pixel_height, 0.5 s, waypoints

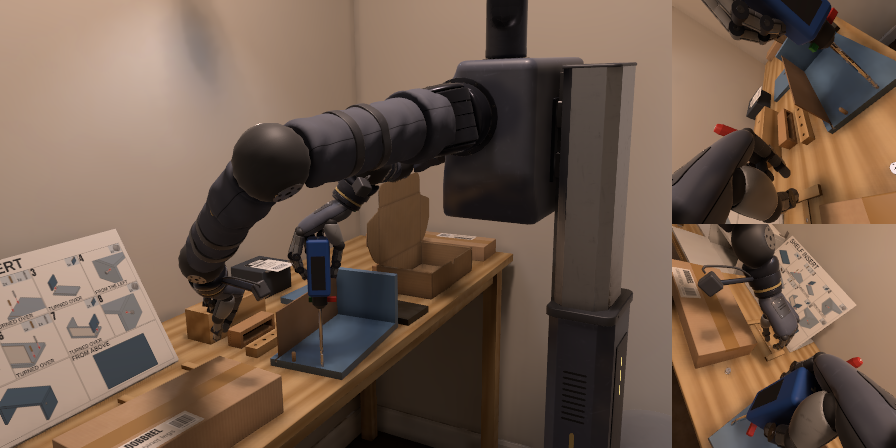R -47 365 1167, 0 100 -3, -100 0 3, 36, tips 16 20 125, 24 70 125, 7 71 125, -10 43 56, -22 42 51. L -228 461 1131, -26 94 21, -31 13 -94, 6, tips 14 -32 125, 15 -62 126, 7 -43 74, -10 -40 66, -22 -39 59. Base. Camera 569, -1 23 97, 100 4 0

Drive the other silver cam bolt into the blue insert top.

R319270204500524499485t505542484i497478493m498479491r500500500l500500500 L221329108499501500499t500500500i500500500m500500500r500500500l501501499 B500500500
